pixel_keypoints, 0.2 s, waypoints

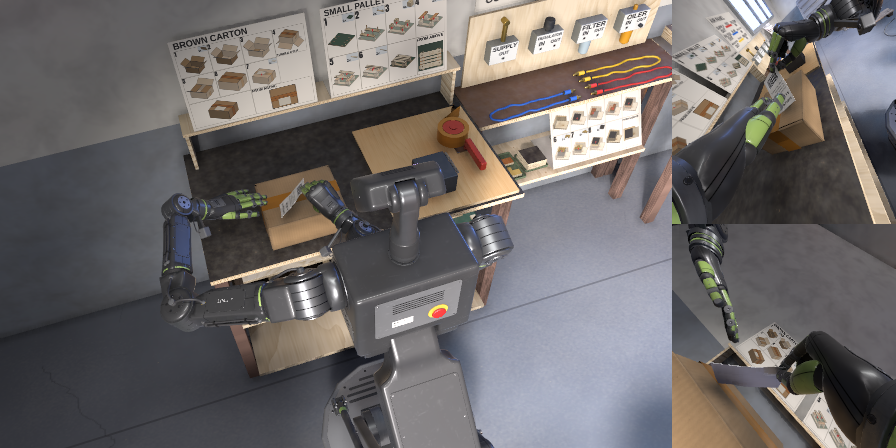R -92 -96 1750, -49 -35 80, -49 -65 -58, 0, tips 15 46 123, 16 54 125, 6 45 63, -10 43 56, -22 42 51. L -281 2 1757, 24 50 83, -78 61 -14, 29, tips 56 -104 74, 26 -143 97, 5 -153 102, -17 -142 101, -40 -124 85. Base. Camera 1481, -6 -63 -77

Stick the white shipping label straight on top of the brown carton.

R490469502471450500469442500t512533480i511458468m500500500r500499500l500500500 L387467500396509500411491500t499500500i500500500m500501500r499497496 B500500500
